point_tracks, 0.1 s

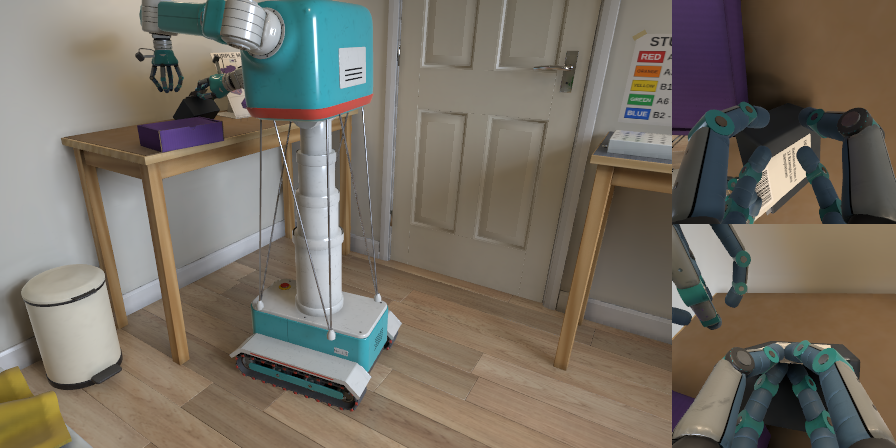R -485 -469 1628, -88 13 45, 45 50 74, 6, tips 0 -9 124, 9 0 124, 0 10 126, -5 0 122. L -579 -469 1580, 0 92 38, -100 3 -7, 36, tips 0 25 123, 25 0 123, 0 -25 123, -25 0 123. Base. Camera 1133, 0 -92 -38
0: (225.1, 82.6, 1.574)
1: (196.5, 88.9, 1.618)
2: (201.4, 94.1, 1.637)
3: (0.000, -0.009, 0.124)
4: (0.009, 0.000, 0.124)
5: (0.000, 0.010, 0.126)
6: (-0.005, 0.000, 0.122)
10: (162.6, 50.4, 1.534)
11: (159.2, 87.5, 1.578)
12: (175.8, 87.4, 1.582)
13: (0.000, 0.025, 0.123)
14: (0.025, 0.000, 0.123)
15: (0.000, -0.025, 0.123)
16: (-0.025, 0.000, 0.123)
base: (0.000, 0.000, 0.000)

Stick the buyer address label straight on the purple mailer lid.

0: (222.5, 84.3, 1.538)
1: (193.7, 90.9, 1.584)
2: (197.6, 94.9, 1.599)
3: (0.000, 0.007, 0.114)
4: (-0.012, 0.000, 0.110)
5: (0.000, -0.015, 0.108)
6: (0.014, 0.000, 0.109)
10: (162.6, 50.3, 1.533)
11: (159.1, 87.4, 1.577)
12: (175.9, 87.3, 1.581)
13: (0.000, 0.024, 0.123)
14: (0.024, 0.000, 0.123)
15: (0.000, -0.024, 0.123)
